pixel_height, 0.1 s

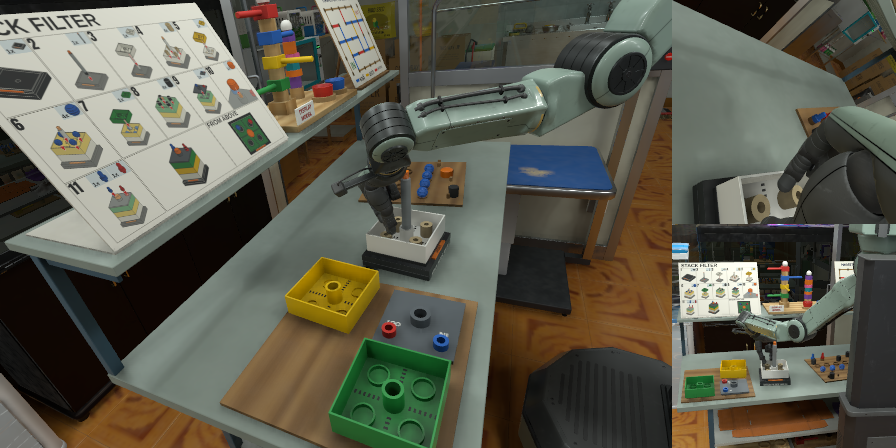R 59 395 663, 22 97 6, -25 0 97, 16, tips 20 32 148, 20 82 150, 8 54 76, -14 51 68. Base. Camera 494, -6 50 86, 99 12 0

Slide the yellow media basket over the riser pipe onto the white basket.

R384205137500498500499t499500500i500498500m500500508r500497508 B500500500
